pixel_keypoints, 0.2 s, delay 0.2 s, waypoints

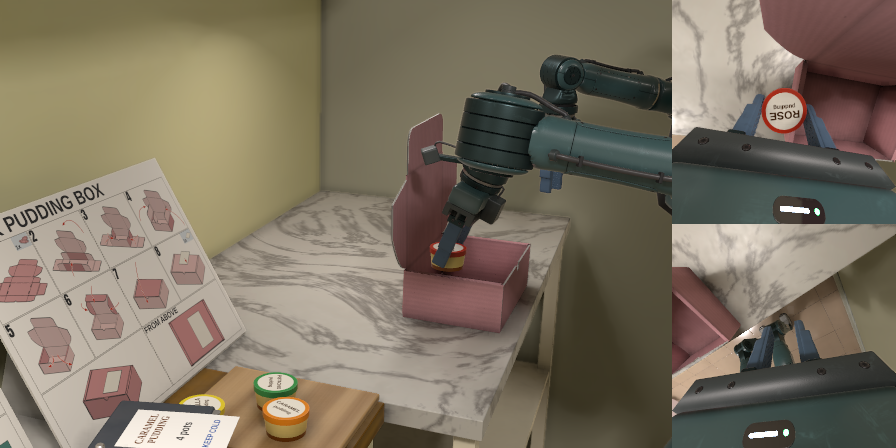R 406 -75 1621, -2 96 29, 66 -20 73, 30. L 172 43 1318, -33 85 41, 43 -25 87, 54. Base. Camera 549, 1 -96 -29

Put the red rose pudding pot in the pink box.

R718346500706443500719436500 L643429539619518535607536539 B500500500
